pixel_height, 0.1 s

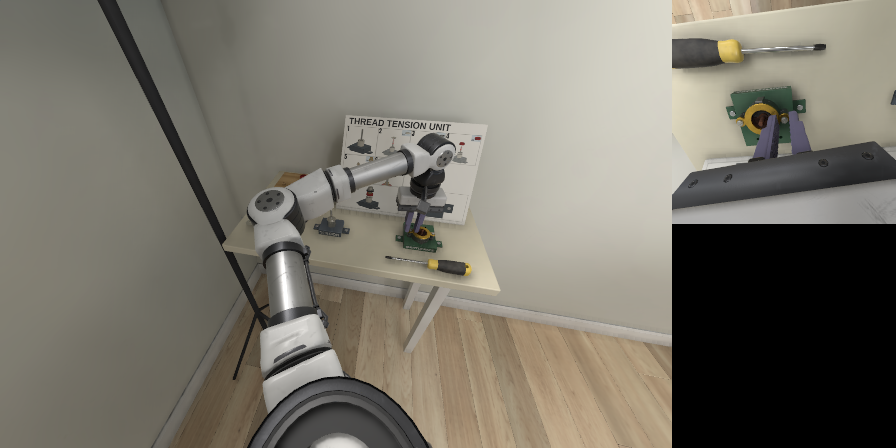R 216 440 472, 0 100 0, -100 0 7, 16. Base. Head 1 42. Camera 495, 0 67 74, 100 0 0

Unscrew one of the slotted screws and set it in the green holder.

R411226055500551500500 B500500500
